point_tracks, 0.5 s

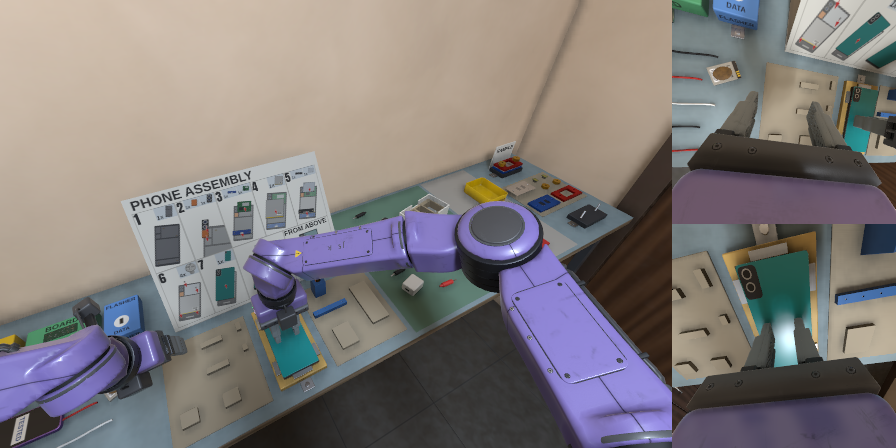R -105 223 670, 0 75 66, 88 -31 35, 30. L -309 231 555, -8 33 94, 89 -40 22, 70. Base. Camera 1450, 0 -75 -66
0: (277.7, 295.1, 0.590)
1: (273.3, 334.7, 0.661)
2: (295.5, 324.5, 0.679)
10: (117.8, 361.2, 0.442)
11: (181.9, 343.9, 0.565)
12: (129.4, 369.3, 0.545)
base: (0.000, 0.000, 0.000)

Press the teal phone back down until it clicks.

0: (278.1, 297.8, 0.596)
1: (273.7, 336.7, 0.667)
2: (295.7, 326.5, 0.684)
10: (117.7, 361.1, 0.442)
11: (181.9, 343.9, 0.565)
12: (129.5, 369.3, 0.545)
